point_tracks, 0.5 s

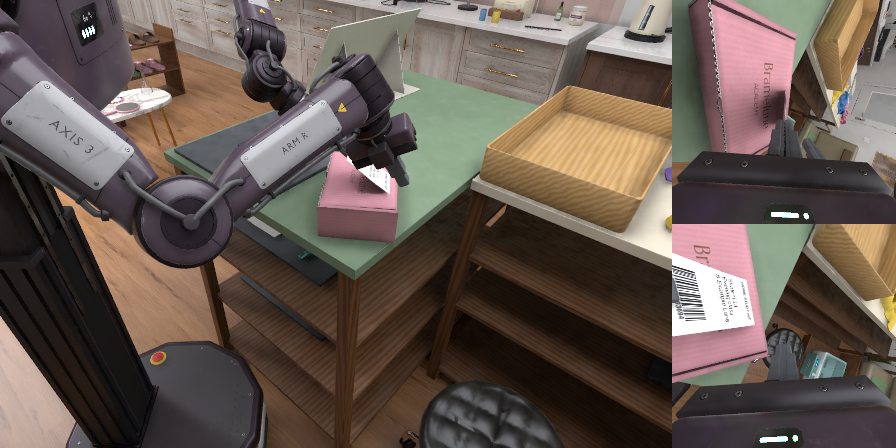R 121 -84 767, 48 57 67, 88 -25 -41, 0. L 24 -148 839, 75 57 33, 65 -55 -52, 0. Base. Camera 544, 1 -79 -61
0: (374.0, 130.5, 0.687)
1: (396.1, 179.0, 0.771)
2: (406.4, 175.7, 0.763)
10: (300.3, 109.6, 0.799)
11: (350.4, 145.8, 0.834)
12: (343.8, 152.3, 0.844)
base: (0.000, 0.000, 0.000)

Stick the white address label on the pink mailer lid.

0: (387.6, 108.1, 0.747)
1: (380.5, 161.6, 0.834)
2: (390.6, 161.8, 0.832)
10: (292.4, 123.5, 0.819)
11: (341.6, 158.3, 0.854)
12: (335.2, 164.5, 0.864)
